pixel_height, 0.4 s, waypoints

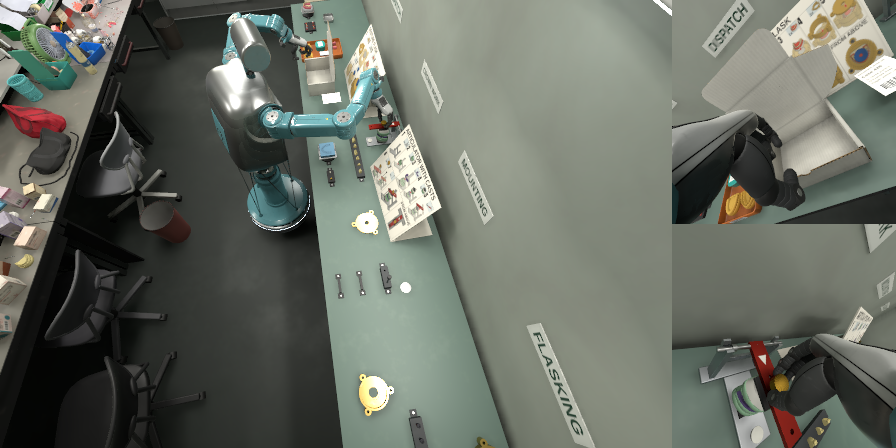R 202 1032 1071, 0 100 1, 65 0 -76, 22, tips 16 29 124, 25 65 125, 6 68 126. L -222 996 1530, 1 100 0, -93 1 -37, 24, tips 16 -20 106, 16 -74 107, 6 -43 74. Base. Camera 1168, -3 90 44, 100 3 0

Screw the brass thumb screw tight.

R382121136500468500510t499495500i499507500m500504499 L302058173500500500501t500500500i500500500m500500500 B500500500
